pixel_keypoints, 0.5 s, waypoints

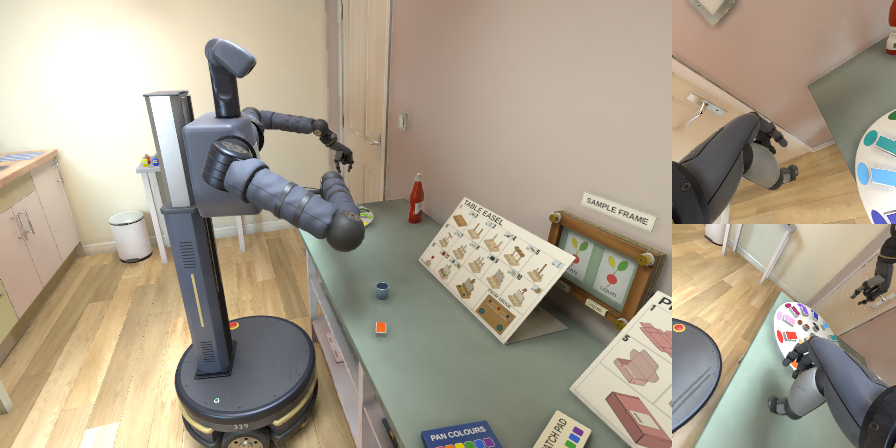R -44 11 1302, 2 91 41, -20 -40 90, 34, tips 15 13 124, 15 80 125, 6 43 74, -10 41 65, -21 39 59. L 37 -247 1679, 2 91 41, -90 19 -38, 19, tips 16 -23 125, 15 -70 126, 7 -43 74, -10 -40 66, -21 -39 60. Base. Camera 604, -2 -91 -41

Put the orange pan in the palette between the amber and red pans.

R504488351505549350503534365t500501500i500500500m500500500r500499500l500500500 L507378500502419498512417501t500500500i500500500r500500500l500500500 B500500500
